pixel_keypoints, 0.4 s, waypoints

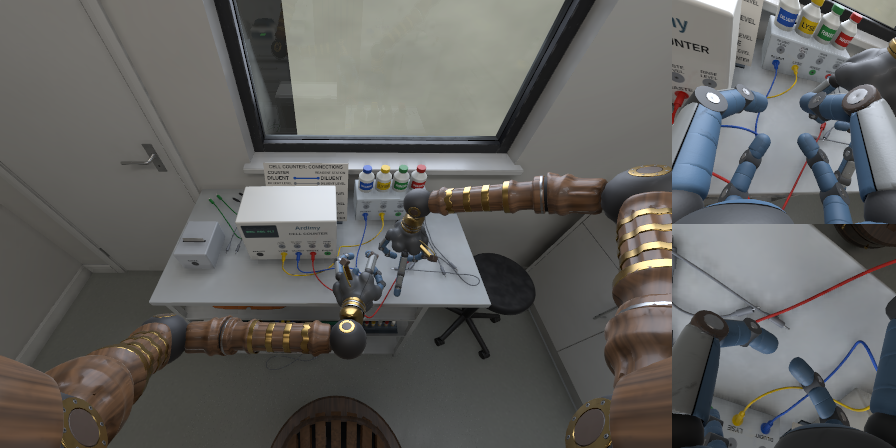R 230 123 963, 1 64 77, -97 -18 16, 25, tips 0 -22 163, 144 0 159, 0 22 163, -146 0 158. L 80 123 837, 19 -46 87, 46 -74 -49, 57, tips 0 38 179, 38 0 179, 0 -38 179, -38 0 179. Base. Head 0 50. Camera 1743, 0 -64 -77

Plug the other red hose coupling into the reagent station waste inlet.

R570519510572552508557547509t500500500i502500498m500500500r500500500 L522593509532545512521567506t500499500i500500500m500500500r500500500 B556455501
